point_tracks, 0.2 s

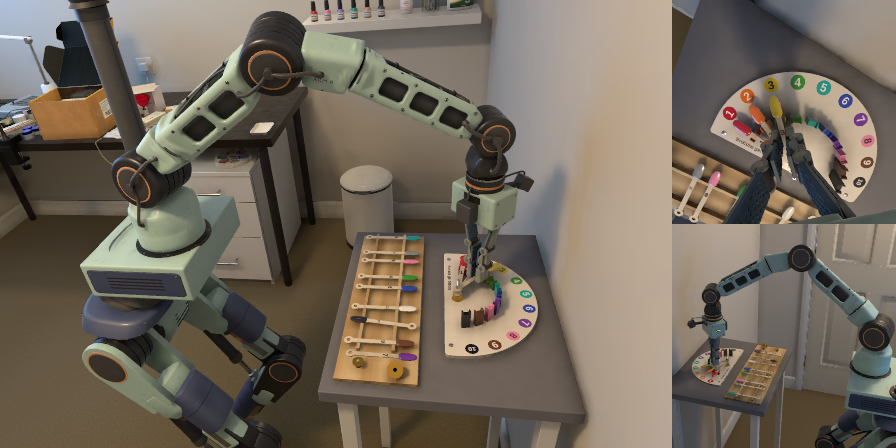R 269 86 929, 9 84 54, 57 40 -72, 7. Base. Camera 648, -10 -84 -54
0: (481.1, 215.0, 0.865)
1: (471.3, 265.2, 0.939)
2: (482.3, 271.8, 0.920)
base: (0.000, 0.000, 0.000)

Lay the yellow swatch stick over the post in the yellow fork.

0: (481.0, 216.8, 0.867)
1: (469.2, 265.6, 0.945)
2: (484.3, 274.7, 0.918)
